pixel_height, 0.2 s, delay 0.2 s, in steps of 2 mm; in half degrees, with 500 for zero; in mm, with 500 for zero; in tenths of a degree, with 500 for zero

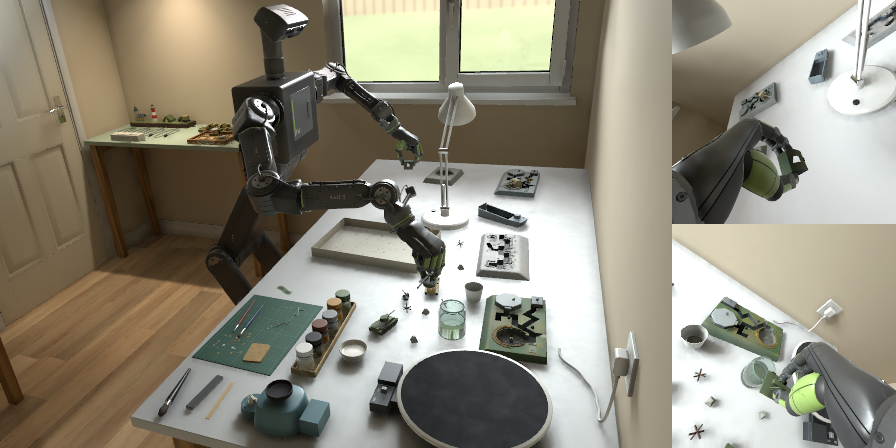R 175 656 1131, -1 100 -1, 84 0 -54, 1, tips 16 36 124, 17 59 125, 6 45 63, -10 43 56, -22 42 51. L 238 665 2029, -1 100 0, -99 -1 15, 28, tips 16 -24 124, 25 -66 125, 7 -67 125, -10 -43 56, -22 -42 51. Base. Camera 1567, -3 41 91, 100 7 0

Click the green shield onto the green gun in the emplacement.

R428274456499500500499t500506498i500493498m500500500r500500500l500500501 L408161451500500500485t504465487i497518494m498517493r500500499l501501501
